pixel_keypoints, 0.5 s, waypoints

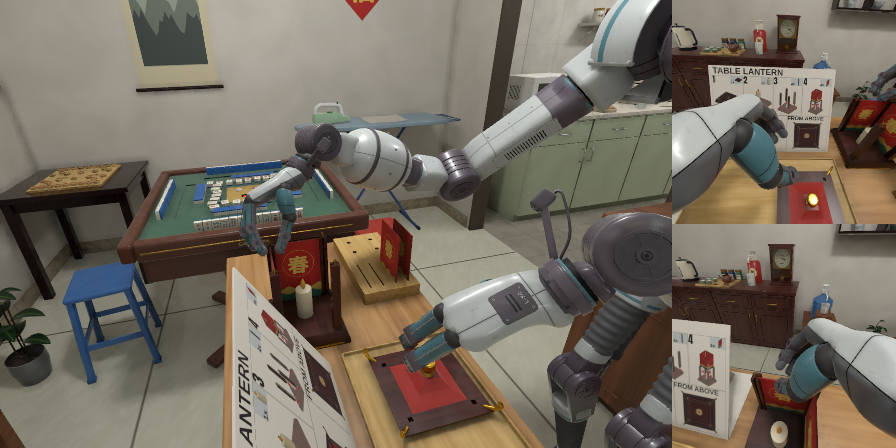R -133 45 729, 8 99 -9, -98 6 -16, 14, tips 21 41 153, 33 75 155, 9 76 155. L 141 159 503, -25 55 80, 87 -23 43, 57, tips 22 -20 153, 30 -97 154, 5 -97 154. Camera 576, -3 -90 -44

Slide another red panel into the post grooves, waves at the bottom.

R466426531478508532465510533t500500500i500500500m500500500 L647621500619653502576683499t500500500i500500500
